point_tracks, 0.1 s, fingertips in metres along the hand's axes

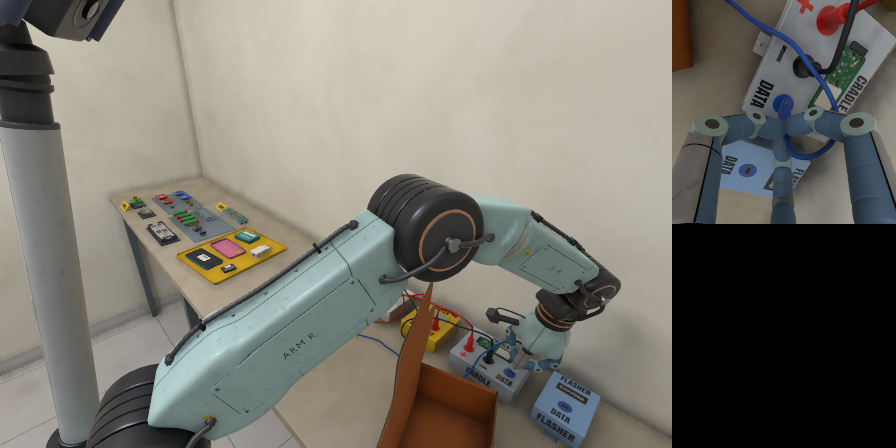R 377 290 678, -7 80 59, 76 -34 55, 2, tips 0 -7 132, 9 4 133, -9 4 134. Base. Camera 629, 1 -90 -43
0: (543.5, 327.8, 0.606)
1: (514.9, 366.2, 0.671)
2: (519.6, 360.1, 0.684)
3 thumb: (0.000, -0.007, 0.132)
4 index: (0.009, 0.004, 0.133)
5 middle: (-0.009, 0.004, 0.134)
base: (0.000, 0.000, 0.000)

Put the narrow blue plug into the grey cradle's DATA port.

0: (535.1, 324.7, 0.616)
1: (512.3, 365.8, 0.677)
2: (516.6, 360.2, 0.688)
3 thumb: (0.000, -0.001, 0.128)
4 index: (-0.003, -0.001, 0.125)
5 middle: (0.002, -0.001, 0.126)
